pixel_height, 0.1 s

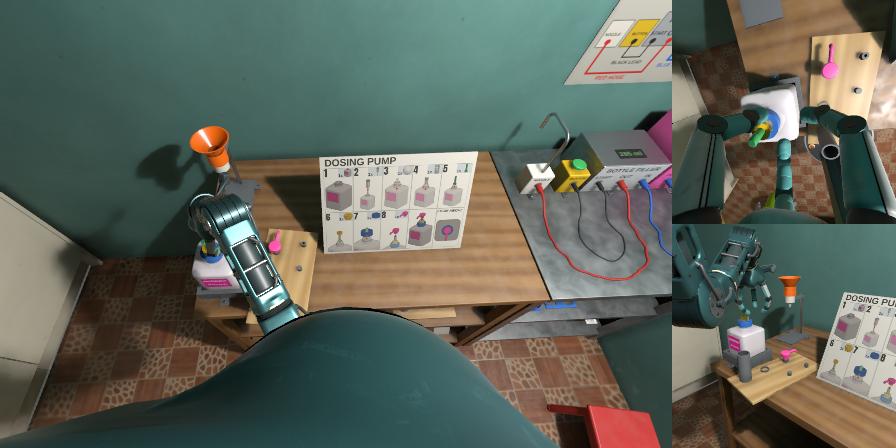R -271 666 384, -12 98 18, 77 21 -60, 44, tips 0 -30 152, 26 15 153, -26 15 152. Base. Head 8 58. Camera 878, 0 85 53, 100 0 0

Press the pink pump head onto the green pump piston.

R246236175509510506501t500500500i501500500m499500500
